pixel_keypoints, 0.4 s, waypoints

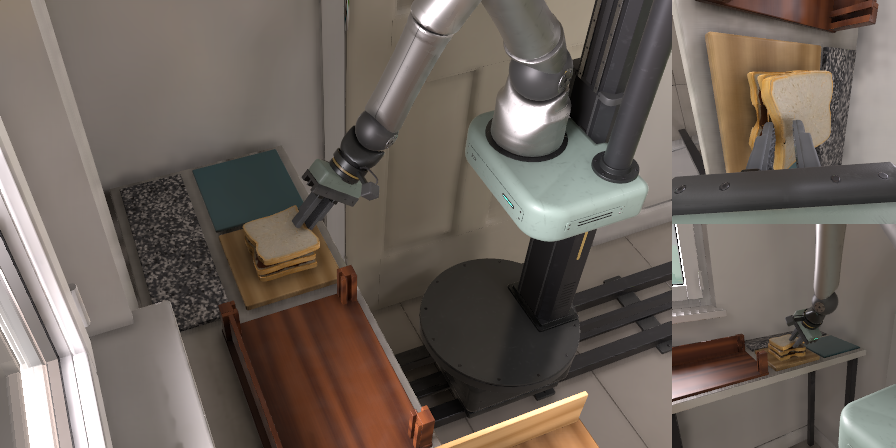R -59 -4 1448, -59 74 33, -67 -21 -71, 19. Base. Camera 1118, -1 -70 -72

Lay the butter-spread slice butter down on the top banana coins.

R513404491482481491468474491
